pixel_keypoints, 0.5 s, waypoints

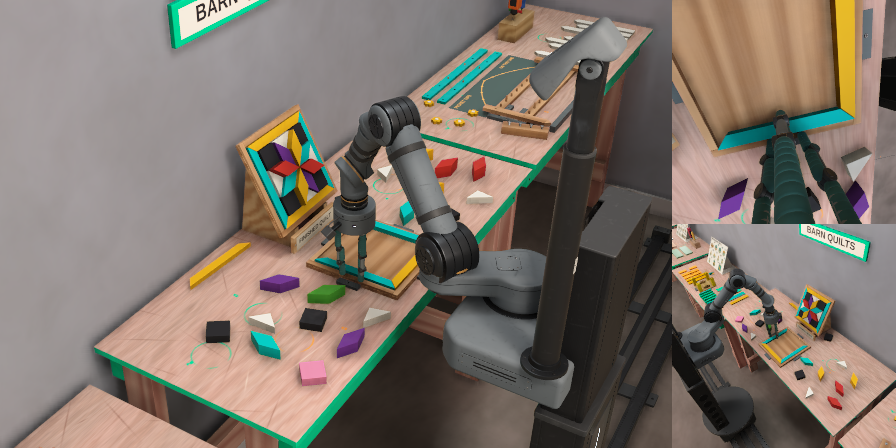R 46 112 2261, 2 81 58, 100 0 -3, 45. Base. Camera 1377, 0 -83 -55

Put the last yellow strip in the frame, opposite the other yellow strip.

R517506499506564499530564499 B500500500
